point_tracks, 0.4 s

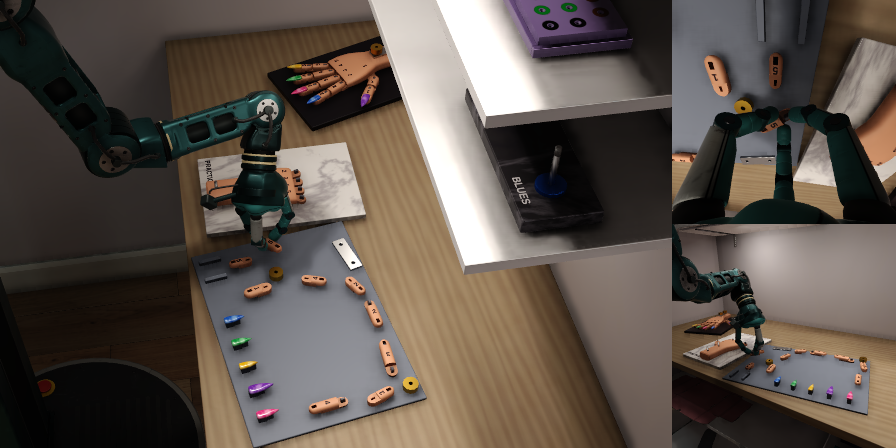R -128 23 1837, 2 71 70, 14 -70 70, 15, tips 0 -16 152, 13 8 152, -14 8 152. Base. Camera 1389, 0 -70 -72
0: (258.3, 186.5, 1.753)
1: (261.5, 242.9, 1.825)
2: (265.2, 229.0, 1.850)
3: (0.000, -0.016, 0.152)
4: (0.013, 0.008, 0.152)
5: (-0.014, 0.008, 0.152)
base: (0.000, 0.000, 0.000)

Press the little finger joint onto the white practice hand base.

0: (255.1, 182.2, 1.751)
1: (264.9, 234.3, 1.831)
2: (268.8, 226.0, 1.844)
3: (0.000, -0.010, 0.150)
4: (0.008, 0.004, 0.149)
5: (-0.007, 0.002, 0.149)
